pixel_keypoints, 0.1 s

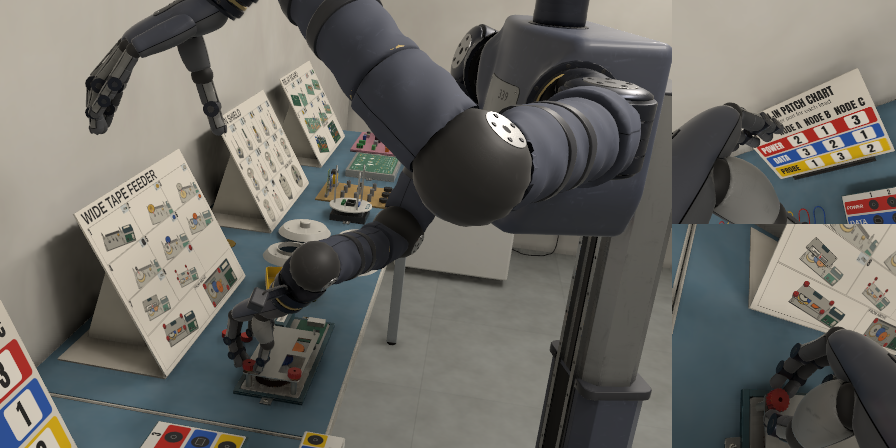R -137 218 1245, -7 93 35, -80 -27 54, 18, tips 15 30 124, 23 64 125, 6 63 125, -10 40 66, -22 39 59. L -182 -107 814, -7 93 35, 99 3 12, 96, tips 15 12 123, 21 -106 124, 4 -106 125, -13 -107 122, -28 -104 102. Base. Camera 699, 7 -93 -35

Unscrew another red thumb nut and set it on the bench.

R416602501423707504405699497t500501500i500499500m500500500r500500499l500500500 L325168501381350501268341501
